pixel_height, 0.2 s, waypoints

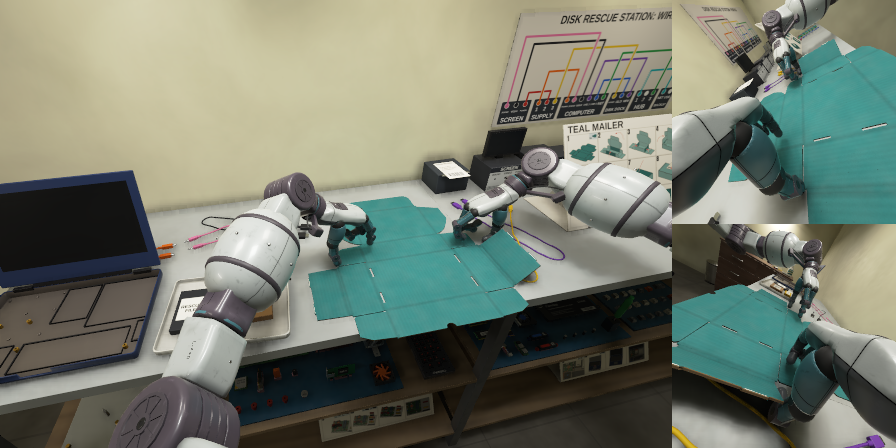R 366 577 710, -19 98 -12, -98 -20 -9, 29, tips 26 23 134, 25 91 135, 9 54 93. L 35 554 656, 14 99 8, -84 16 -52, 57, tips 27 -5 153, 21 -111 155, 8 -54 93. Base. Camera 586, -1 58 81, 100 2 0

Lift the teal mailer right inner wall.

R469233038503508502500t500501499i500501500m500499500 L360242055499505502499t497500500i500500500m500500500 B500500500
